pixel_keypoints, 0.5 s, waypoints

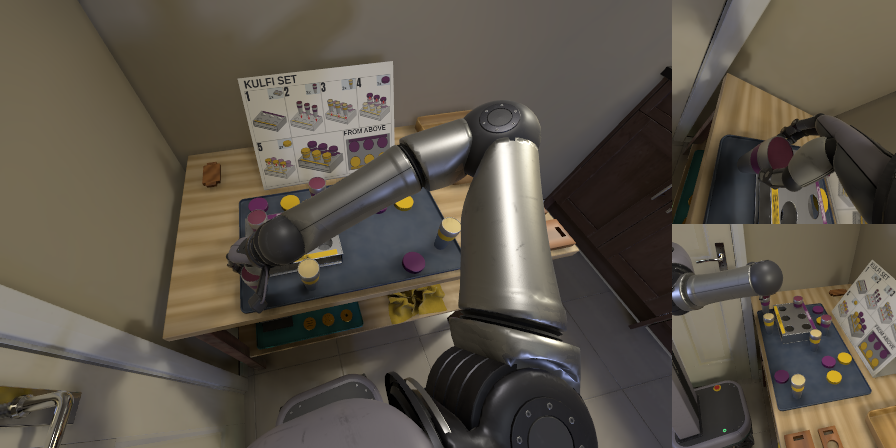R -167 97 545, 0 57 82, -90 -35 24, 40, tips 13 11 105, 21 63 105, 6 64 105, -8 34 49. Base. Head -19 55. Camera 1424, 0 -57 -82

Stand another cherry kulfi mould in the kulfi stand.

R412439497437508500418495494t502527494i498486497m500487496r500502497 B500500500 E501500
